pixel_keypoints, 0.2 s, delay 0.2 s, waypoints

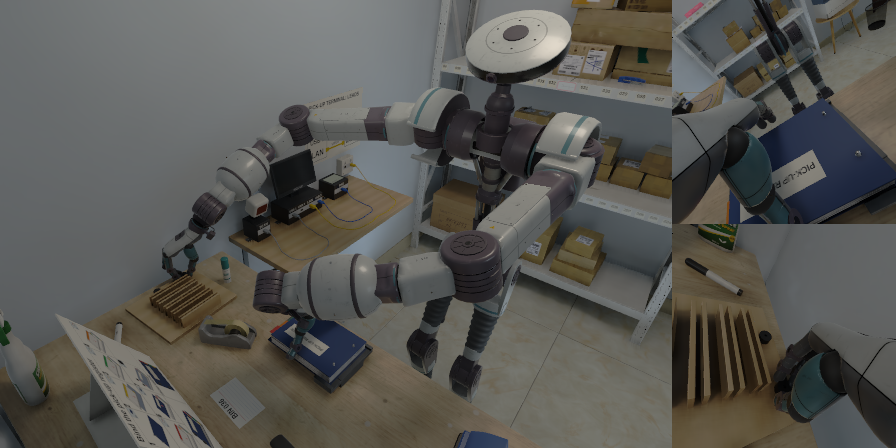R -512 165 1403, -1 85 53, -97 12 -21, 13, tips 20 42 152, 35 75 155, 9 76 153. L -53 308 1135, 1 86 52, -66 39 -64, 119, tips 21 38 136, 30 -153 137, 6 -154 138. Base. Camera 916, 1 -85 -52

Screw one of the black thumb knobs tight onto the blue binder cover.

R341527499351571498345572500t503517495i497488496m500493498 L478617500462689500497646500t501500500i500500501m500500501 B500500500
